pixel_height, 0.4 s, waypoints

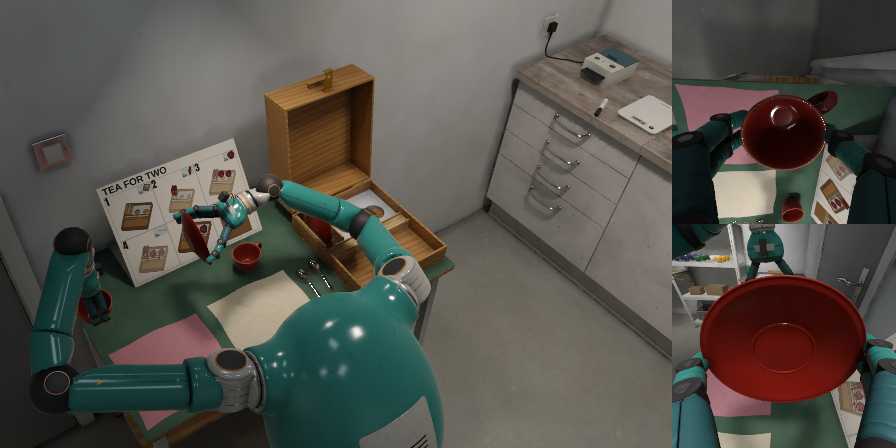R -301 1191 1137, -78 28 -56, -60 -8 80, 126, tips 0 -82 141, 12 80 143, -12 80 143. L -511 1224 941, -7 99 10, -59 -12 80, 73, tips 0 47 145, 12 -42 147, -12 -45 146. Base. Camera 1446, 4 70 71, 100 -5 0

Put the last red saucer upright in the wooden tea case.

R193237255500500500500t500516507i500488505m500488505 L091304223500500500485t500489500i500510499m500509499 B490445500
